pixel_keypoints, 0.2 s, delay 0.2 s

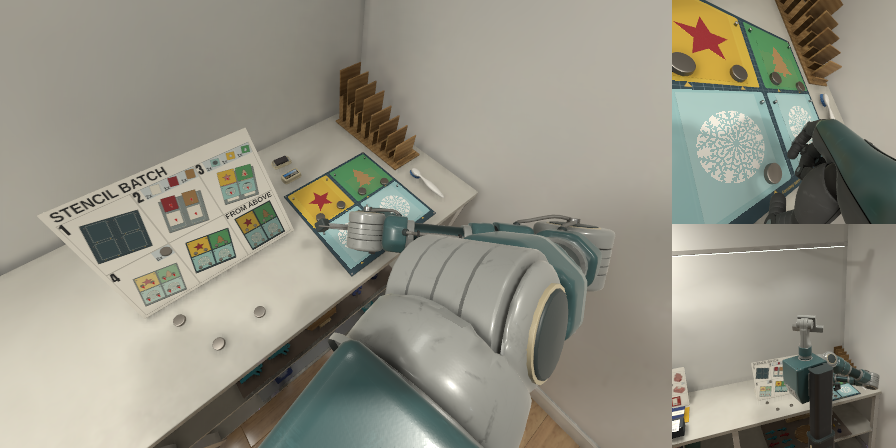R 107 37 731, 20 57 80, 25 -82 52, 26, tips 16 18 107, 16 75 108, 6 44 74, -10 40 65, -21 40 58. Base. Head -49 57. Camera 673, 0 -54 -84

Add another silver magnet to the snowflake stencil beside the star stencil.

R493502450503550459501527463t500500500i500500500m500500501r500500501l500500501 B500500500
